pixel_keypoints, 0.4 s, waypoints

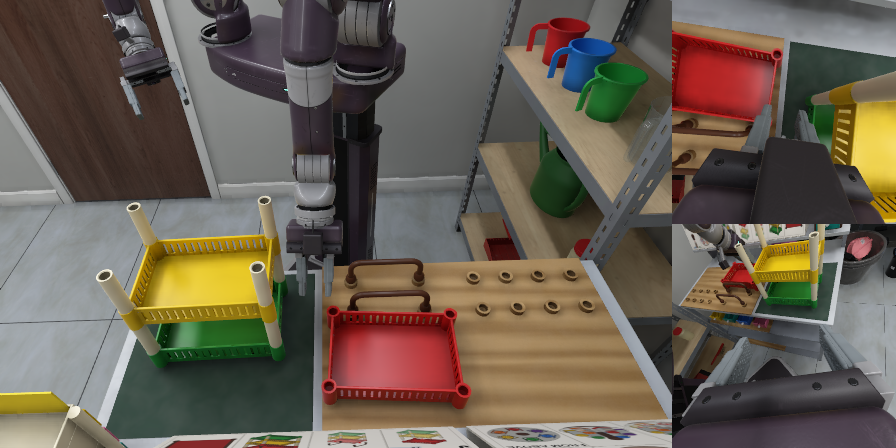R -393 -268 957, 40 91 -9, -90 38 -21, 94. L -37 115 771, 0 96 27, -100 -2 5, 36. Base. Camera 803, -3 -71 -71

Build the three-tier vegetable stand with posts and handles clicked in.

R307252500 L493579549480666545508667545 B500500500
